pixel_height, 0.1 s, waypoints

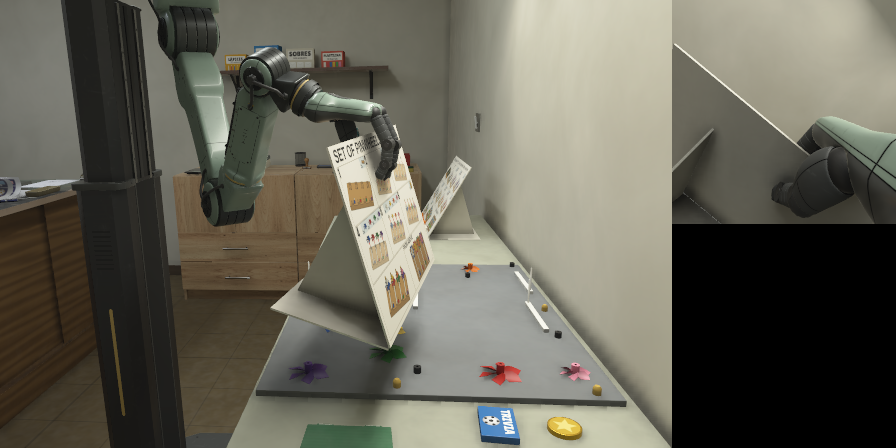R 73 117 928, 34 94 -8, 91 -35 -24, 0, tips 19 48 148, 26 65 150, 5 64 150, -16 63 145. Base. Camera 498, -1 22 98, 100 2 0

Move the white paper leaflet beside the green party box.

R382173386499536501501t502521491i500484493m500495497r500498499 B500500500
